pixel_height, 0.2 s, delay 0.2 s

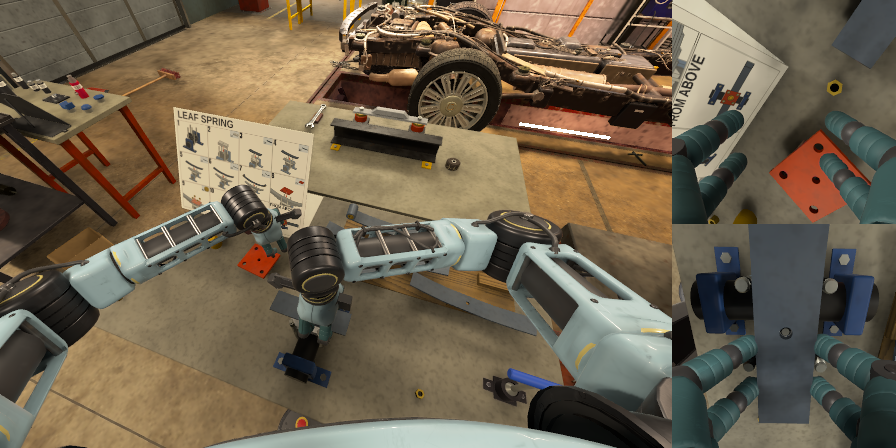R -24 508 166, 1 100 0, 29 0 96, 36, tips 19 -25 130, 19 27 131, -19 26 131, -19 -26 131. L -161 567 406, 6 93 37, 29 34 -90, 58, tips 19 37 131, 19 -37 131, -19 -37 131, -19 37 131. Base. Head -6 52. Camera 664, 0 79 62, 100 0 0

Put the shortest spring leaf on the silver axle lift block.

R323317146500500501485t500523492i500464483m500464483r500535484 L277235097500500500501t500501500i500499500m500500500r500500500 B500500500 E499500
